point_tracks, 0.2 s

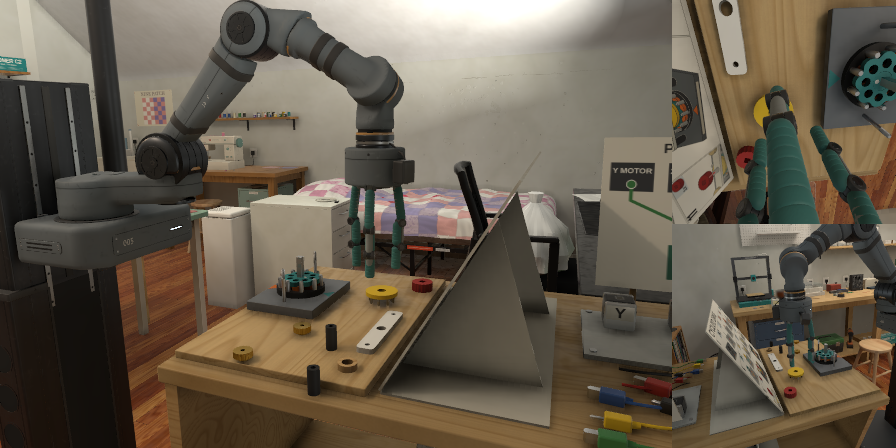R 66 67 886, 1 98 20, -96 6 -27, 65. Base. Camera 330, -2 -98 -20
0: (373.5, 193.3, 0.861)
1: (395.8, 259.9, 0.897)
2: (349.8, 264.0, 0.874)
base: (0.000, 0.000, 0.000)

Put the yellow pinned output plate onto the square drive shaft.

0: (379.2, 200.4, 0.862)
1: (402.2, 266.1, 0.899)
2: (356.7, 271.6, 0.874)
